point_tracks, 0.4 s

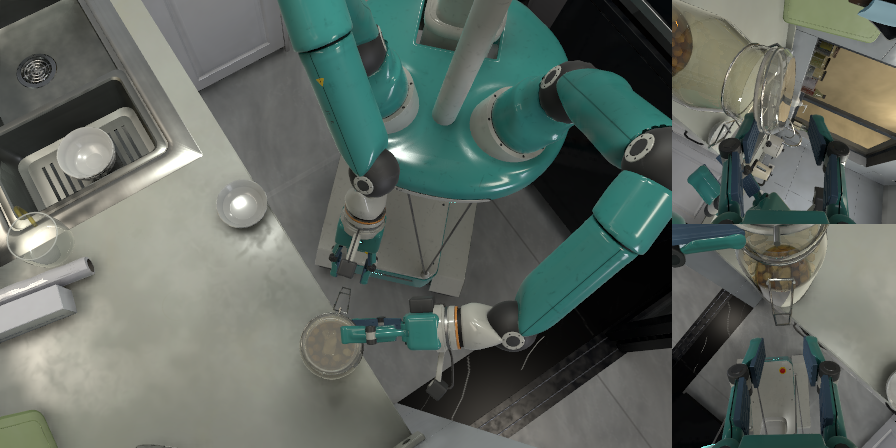R 25 81 920, -12 66 74, -97 -25 6, 40. L 29 166 824, -96 9 28, -28 1 -96, 52. Camera 1880, 1 -29 -96
0: (360.5, 223.8, 0.832)
1: (366.5, 273.8, 0.918)
2: (332.9, 265.1, 0.922)
10: (431.3, 327.3, 0.791)
11: (347.9, 334.3, 0.790)
12: (359.3, 325.1, 0.859)

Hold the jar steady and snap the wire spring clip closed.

0: (360.6, 223.8, 0.832)
1: (366.5, 273.8, 0.918)
2: (333.0, 265.1, 0.922)
10: (448.7, 326.9, 0.793)
11: (365.5, 333.6, 0.792)
12: (375.6, 325.3, 0.861)
